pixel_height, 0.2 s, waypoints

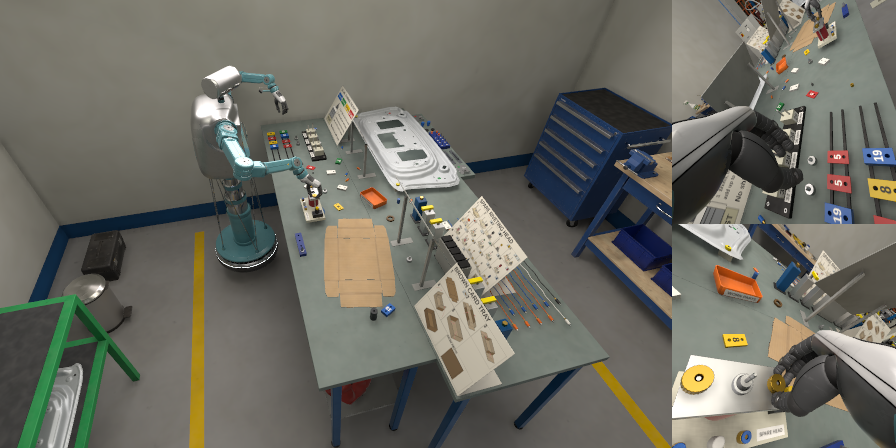R -118 1323 1630, 0 100 -1, 94 0 -34, 17, tips 8 30 123, 23 65 125, 6 60 124. L -377 1223 2424, 1 100 -1, -80 1 60, 28, tips 15 -25 125, 24 -68 126, 6 -68 125. Base. Camera 1466, 0 69 73, 100 0 0

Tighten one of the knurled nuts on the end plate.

R314194143500499500508t504495500i500506500m500506500 L281111243500500500499t500500500i500500500m500500500 B500500500
